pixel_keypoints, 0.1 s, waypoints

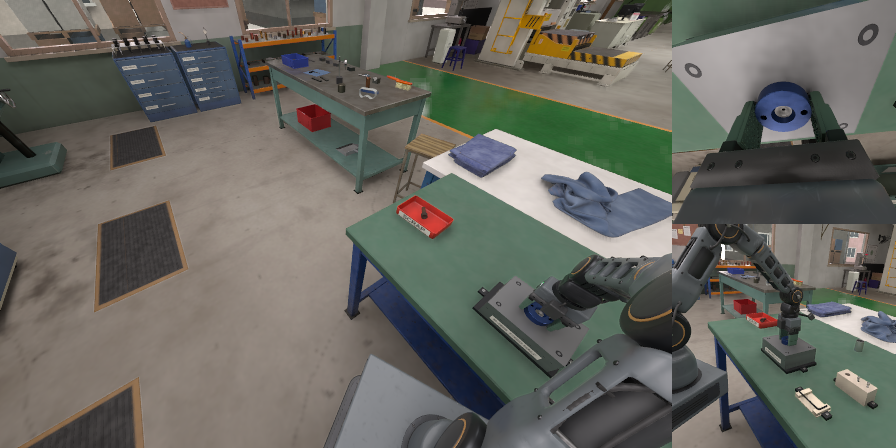R 540 237 593, 0 68 73, 57 60 -56, 59. Base. Camera 684, 0 -68 -73

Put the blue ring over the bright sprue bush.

R737601500684612503720652496 B500500500
